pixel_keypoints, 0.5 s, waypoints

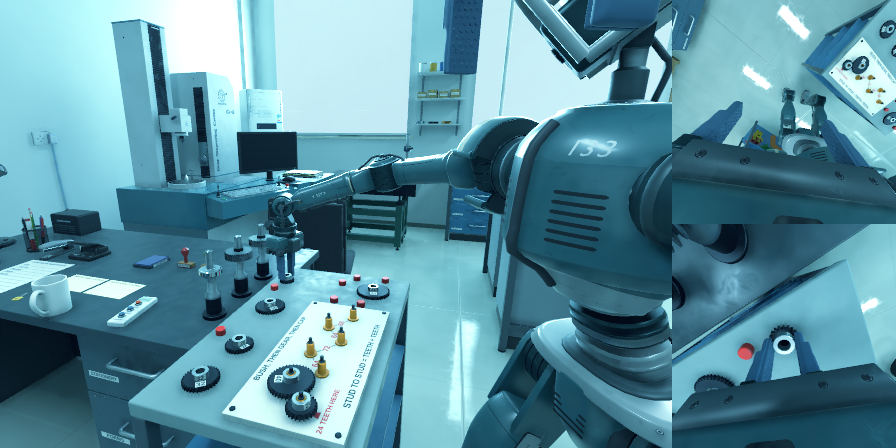R -147 147 1079, 0 97 25, 57 -21 80, 29. L 92 -97 184, 0 97 26, -15 -25 96, 110. Base. Camera 445, 0 -97 -26

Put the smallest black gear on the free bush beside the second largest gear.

R449504489447564500452562479 L716047498 B499500500
